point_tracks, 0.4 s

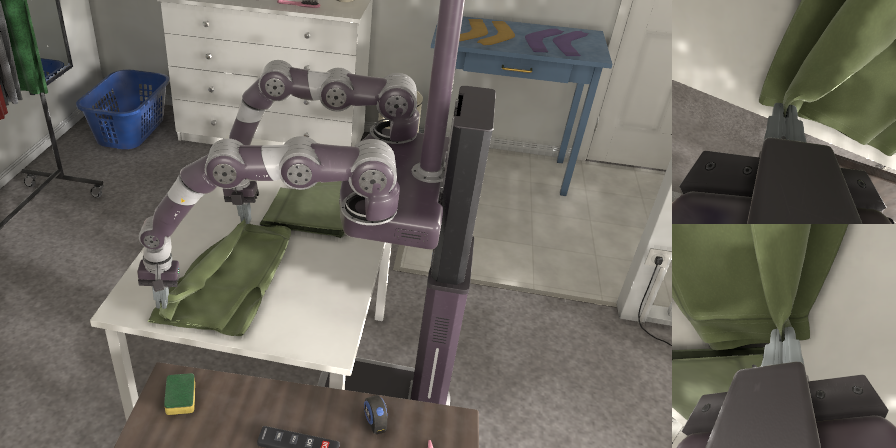R -277 -17 2072, 8 82 57, -98 -3 18, 4. L -450 201 1741, -8 80 59, 100 4 7, 4. Base. Camera 1264, 3 -81 -59
0: (238.6, 184.1, 2.004)
1: (248.7, 217.4, 2.070)
2: (241.2, 217.2, 2.074)
10: (157.3, 265.0, 1.670)
11: (165.6, 300.8, 1.742)
12: (156.1, 300.5, 1.740)
base: (0.000, 0.000, 0.000)

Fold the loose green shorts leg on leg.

0: (239.3, 182.7, 2.001)
1: (249.2, 216.1, 2.067)
2: (242.4, 215.9, 2.071)
10: (158.3, 262.8, 1.665)
11: (166.1, 298.8, 1.736)
12: (158.2, 298.6, 1.735)
